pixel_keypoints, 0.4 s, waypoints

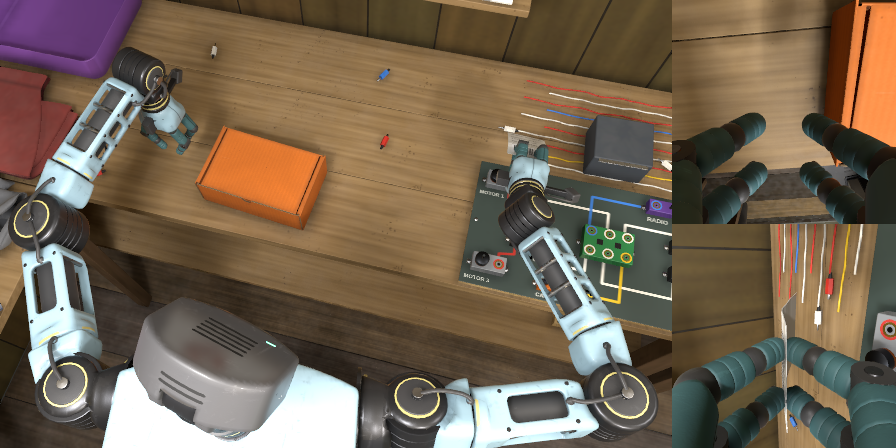R 368 -132 1147, 26 -56 78, -10 79 60, 0, tips 19 -5 130, 19 7 130, -19 6 131, -19 -5 130. L -333 -175 1233, 4 41 91, 94 31 -17, 22, tips 18 19 131, 19 -19 131, -19 -19 131, -19 19 131. Base. Camera 1181, -4 -40 -91

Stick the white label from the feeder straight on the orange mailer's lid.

R618446503626389501623407504t500507497i500489495m500488494r500511495 L322322500347376501331369500i500500500m500500500r500499500 B500500500
